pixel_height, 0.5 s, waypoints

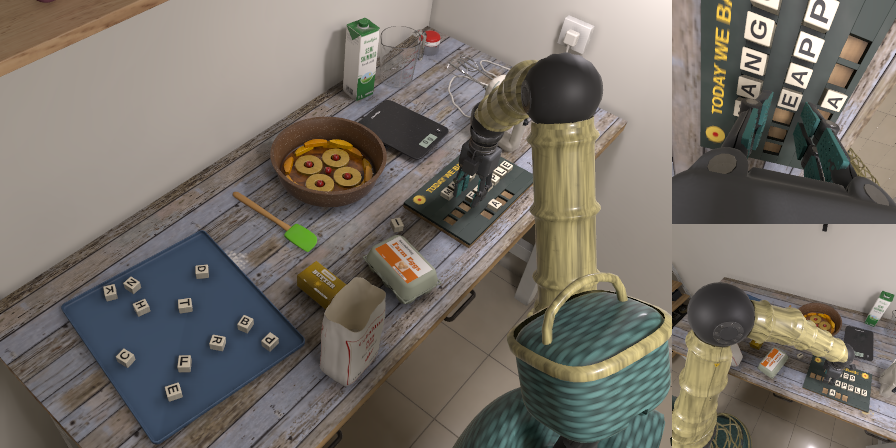R 379 1161 1184, -1 100 0, 76 0 -65, 40. Base. Camera 1217, 3 74 68, 100 -4 0

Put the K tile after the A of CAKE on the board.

R434191088500469500500 B500500500
